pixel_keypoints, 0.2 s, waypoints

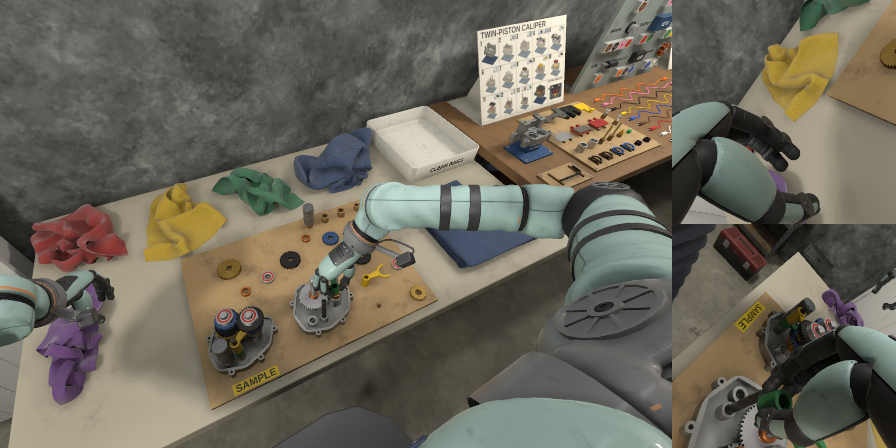R -2 125 628, -1 66 75, -91 30 -28, 11, tips 12 26 104, 20 48 105, 5 51 105. L -408 144 570, -1 66 75, 23 73 -64, 30, tips 13 -18 105, 20 -60 106, 6 -60 105. Base. Camera 688, 1 -66 -75

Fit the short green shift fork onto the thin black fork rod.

R490541490495593490486601492t501509498i499497499m500495498 L224564500263643497270601503t500500500i500500500m500500500 B500500500
